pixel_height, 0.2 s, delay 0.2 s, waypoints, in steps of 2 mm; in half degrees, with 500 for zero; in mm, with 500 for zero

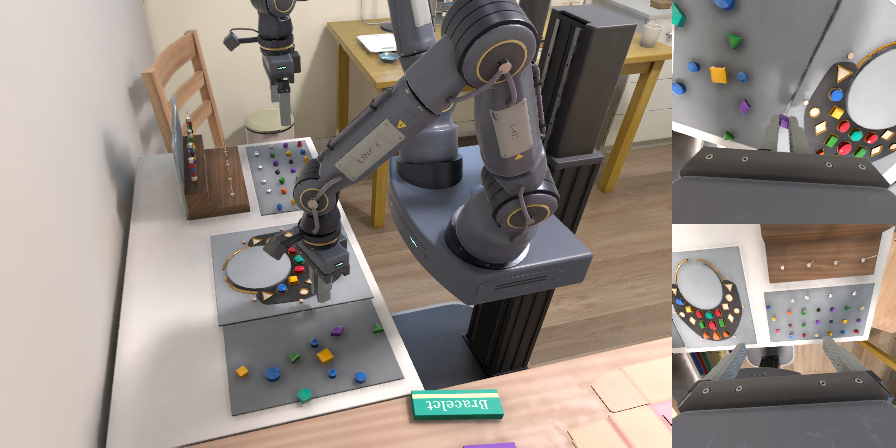R -117 463 1012, 0 100 0, -26 0 97, 110. L -25 649 651, 0 100 0, -54 0 84, 13. Camera 1497, 0 61 79, 100 0 0

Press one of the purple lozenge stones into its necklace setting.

R279107517500501500500 L307250425500561500487
